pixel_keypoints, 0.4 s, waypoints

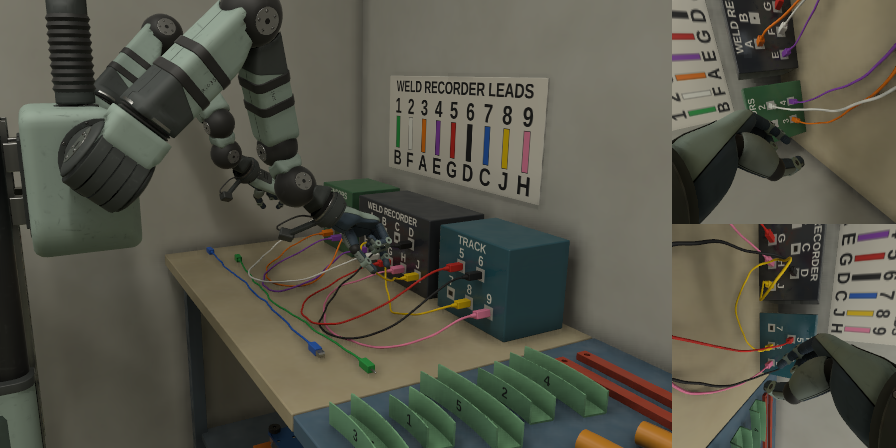R 74 71 1093, 48 86 -16, 67 -25 70, 13, tips 13 22 105, 13 58 105, 5 37 62, -8 34 55. L -163 -46 1560, -6 57 82, -100 -3 -6, 13, tips 13 -22 104, 12 -58 105, 5 -36 62, -8 -34 55. Base. Camera 466, 0 -97 -24

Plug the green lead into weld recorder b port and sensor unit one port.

R520504452537604433556597432t500500500i501499500m500500500r500500500 L423445500411492495427490500t500501500i500500500m500500501r500500499 B500500499
